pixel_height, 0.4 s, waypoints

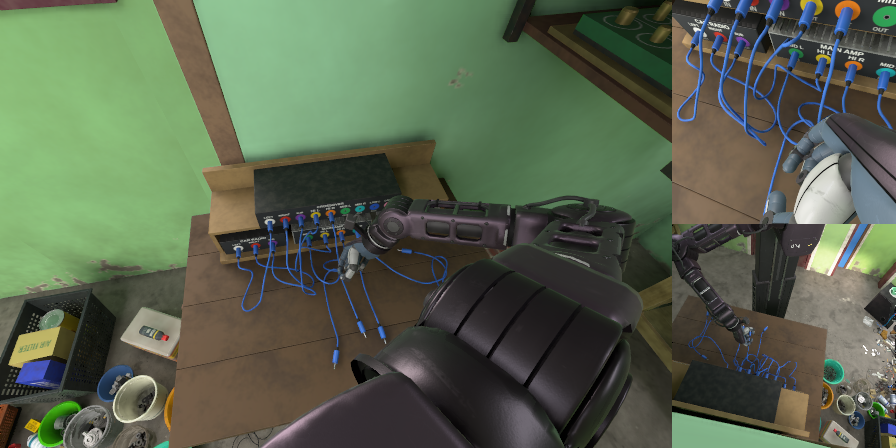R 9 602 292, -44 62 -65, -16 65 74, 10, tips 14 24 91, 14 56 91, 5 37 62, -8 34 56, -18 33 50. Base. Head -41 54. Camera 745, 0 81 59, 100 0 0

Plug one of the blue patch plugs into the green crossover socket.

R338299111528443513501t500499500i500500500m500500500r500500500l500500499 E500500
